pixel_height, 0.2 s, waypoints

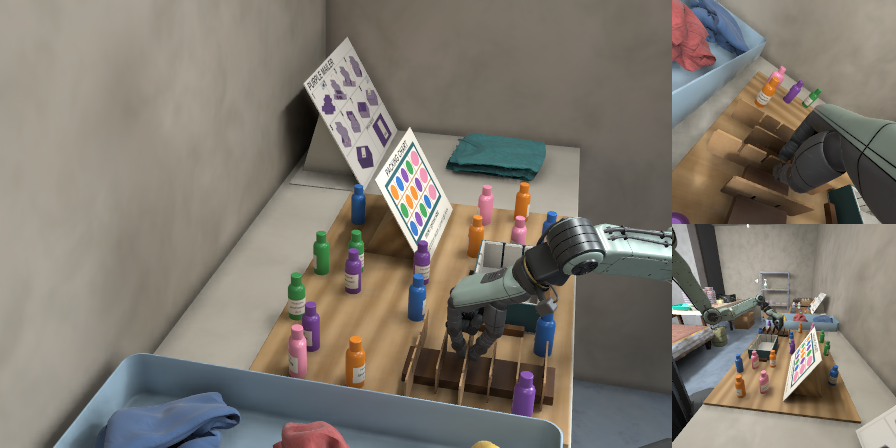R 220 842 1167, -8 100 3, -91 -9 41, 0, tips 20 47 148, 22 64 150, 8 52 86, -13 49 76. Base. Camera 908, 0 46 89, 100 0 0

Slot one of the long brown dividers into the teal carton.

R468338088500500500500t501511496i502489496m500500496r500500498 B500500500
